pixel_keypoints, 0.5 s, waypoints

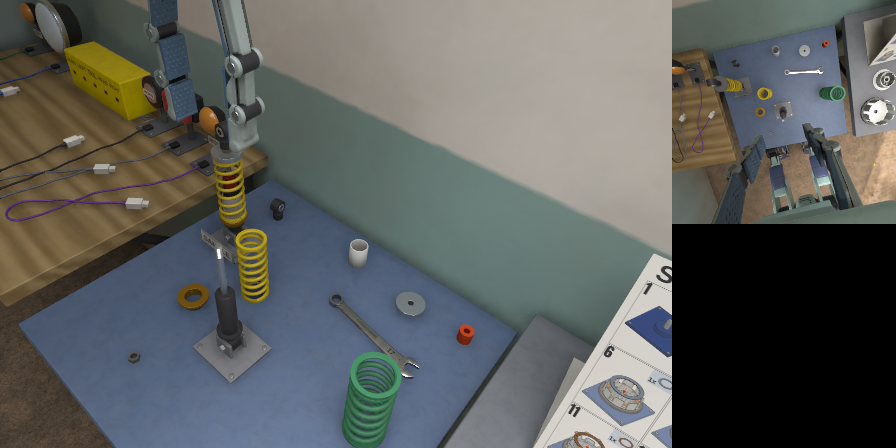R -110 -99 416, -5 74 67, 79 44 -42, 66. Base. Camera 569, 6 -74 -66

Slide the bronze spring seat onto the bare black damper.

R279351851327438815345502806 B500500500
